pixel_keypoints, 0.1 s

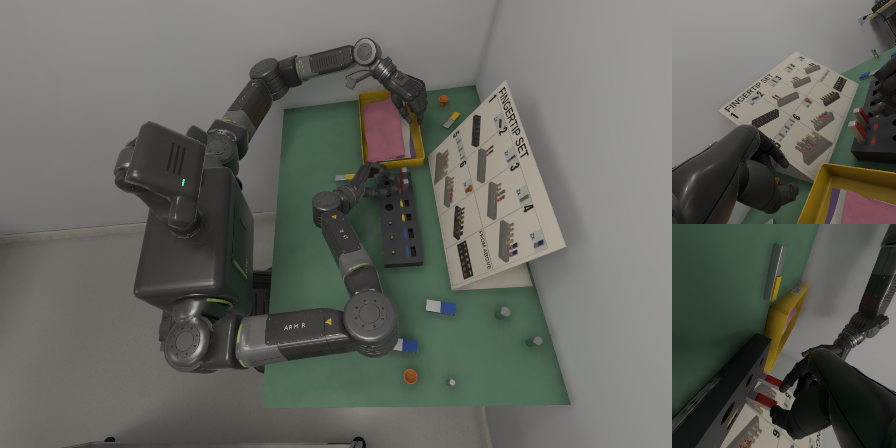R 152 -112 893, 97 2 24, -10 -87 48, 9, tips 15 30 124, 15 64 125, 6 44 74, -10 40 66, -21 39 59. L 223 -297 928, 44 65 62, -58 -32 75, 11, tips 15 -28 125, 15 -65 126, 6 -43 74, -10 -40 66, -22 -39 59. Base. Camera 846, -14 -44 -89

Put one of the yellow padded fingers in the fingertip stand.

R512434491555448491553431495t500501500i500500500m500500500r500500499l500500500 L562286497569343502580345495t500504500i500495500m500500500r500500500l500500500 B500500500
